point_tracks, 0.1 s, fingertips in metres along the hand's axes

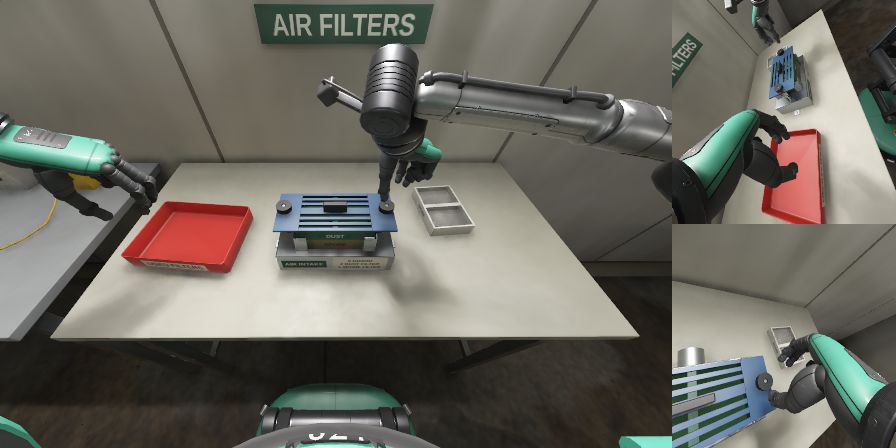R 112 -71 430, 0 65 76, 67 -57 48, 47, tips 15 16 124, 24 77 126, 6 78 125, -10 40 66, -21 39 60. L -345 -24 364, -2 65 76, -92 28 -26, 39, tips 16 -21 124, 23 -74 125, 6 -76 124, -10 -40 66, -21 -39 59. Base. Head 0 41. Camera 1274, 0 -65 -76
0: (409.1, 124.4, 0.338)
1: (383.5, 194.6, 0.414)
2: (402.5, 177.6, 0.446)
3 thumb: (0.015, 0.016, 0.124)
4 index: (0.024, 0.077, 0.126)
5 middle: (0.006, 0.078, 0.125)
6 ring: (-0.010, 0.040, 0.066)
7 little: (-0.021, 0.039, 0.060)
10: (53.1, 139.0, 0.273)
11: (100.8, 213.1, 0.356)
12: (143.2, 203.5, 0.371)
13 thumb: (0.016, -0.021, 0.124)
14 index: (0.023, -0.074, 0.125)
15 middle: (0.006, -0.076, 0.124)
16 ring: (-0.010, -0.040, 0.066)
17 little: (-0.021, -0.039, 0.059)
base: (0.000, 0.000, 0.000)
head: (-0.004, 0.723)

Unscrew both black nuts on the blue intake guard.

0: (406.3, 129.6, 0.344)
1: (380.1, 196.4, 0.422)
2: (402.0, 182.2, 0.449)
5 middle: (0.006, 0.077, 0.125)
6 ring: (-0.010, 0.040, 0.067)
10: (73.4, 138.6, 0.279)
11: (114.8, 209.8, 0.365)
12: (159.3, 203.6, 0.375)
13 thumb: (0.015, -0.016, 0.124)
14 index: (0.024, -0.077, 0.126)
15 middle: (0.006, -0.077, 0.125)
16 ring: (-0.010, -0.040, 0.065)
